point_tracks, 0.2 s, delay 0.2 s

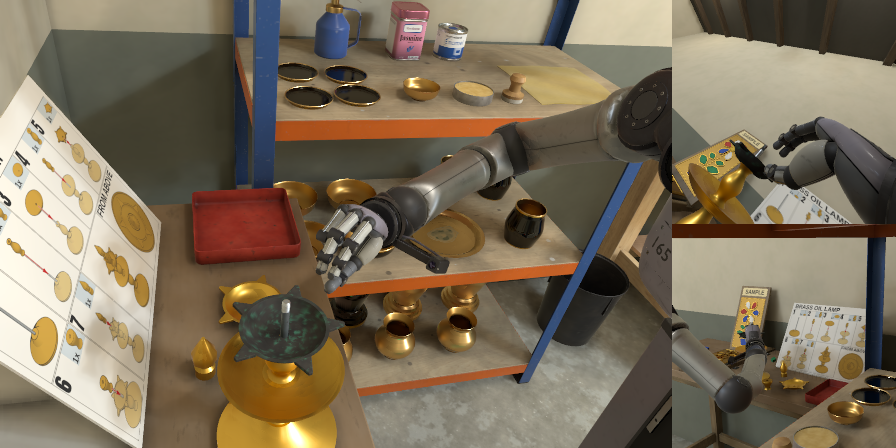R -5 55 564, -55 70 -45, -9 -59 -80, 20, tips 12 23 105, 20 56 105, 5 55 105, -8 34 56. Base. Camera 578, 10 -80 -60
0: (387.2, 197.7, 0.618)
1: (332.3, 283.8, 0.580)
2: (328.7, 264.8, 0.548)
3: (0.012, 0.023, 0.105)
4: (0.020, 0.056, 0.105)
5: (0.005, 0.055, 0.105)
6: (-0.008, 0.034, 0.056)
base: (0.000, 0.000, 0.000)

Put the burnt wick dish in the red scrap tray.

0: (378.6, 208.4, 0.611)
1: (322.1, 295.9, 0.572)
2: (318.2, 277.2, 0.540)
3: (0.013, 0.023, 0.105)
4: (0.019, 0.056, 0.105)
